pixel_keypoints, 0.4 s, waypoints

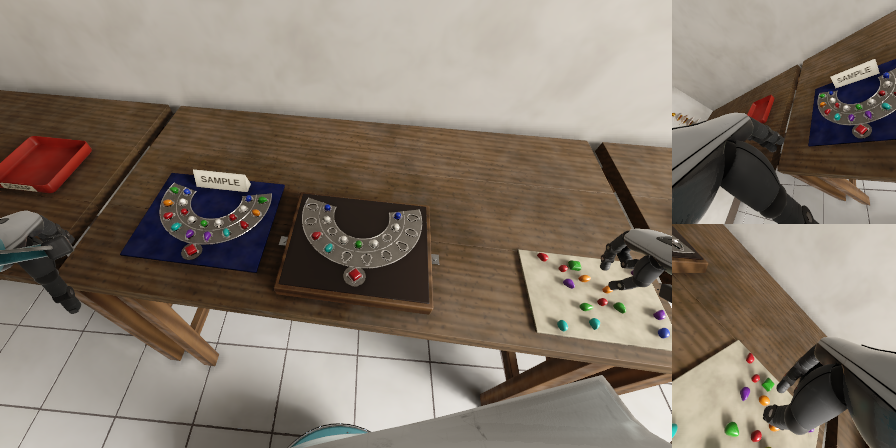R 482 87 566, 0 59 81, 5 -81 59, 11, tips 15 29 125, 15 65 125, 7 44 74. L -372 63 446, -1 59 81, 53 69 -50, 96, tips 15 12 123, 21 -106 124, 4 -106 125. Base. Head -12 53. Camera 593, 0 -60 -80

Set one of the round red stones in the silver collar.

R838547519786613513778584518t499499500i500500500m500500499 L157487500235617499227521501 B499500500
